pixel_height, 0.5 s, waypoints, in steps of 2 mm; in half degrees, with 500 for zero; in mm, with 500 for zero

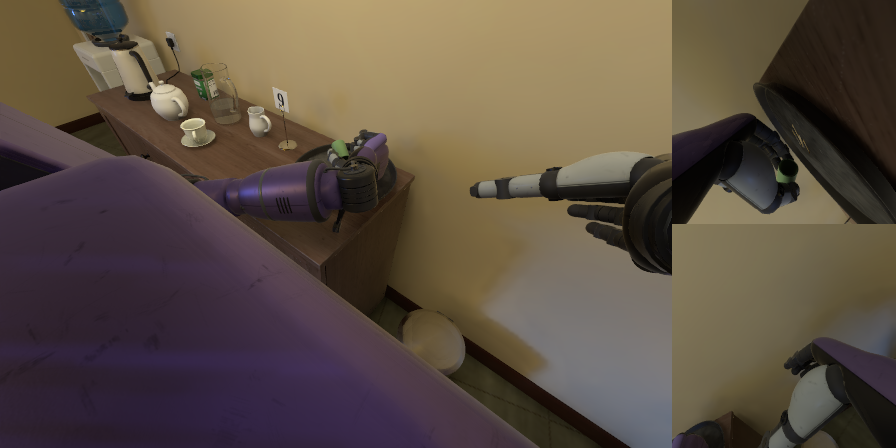R 329 305 366, -28 61 74, 96 14 24, 168, tips 26 -18 216, 37 182 218, 7 183 219, -22 184 213, -49 181 180. L 14 512 790, -52 17 84, -85 -25 -47, 37, tips 26 -49 217, 41 -111 219, 11 -114 219, -17 -75 98, -39 -73 89. Camera 1440, -1 73 68, 100 1 0

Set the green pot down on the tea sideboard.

R534185568500500500500 L331146473492484462485t500488497i499505499m500506498r499500499l501500500
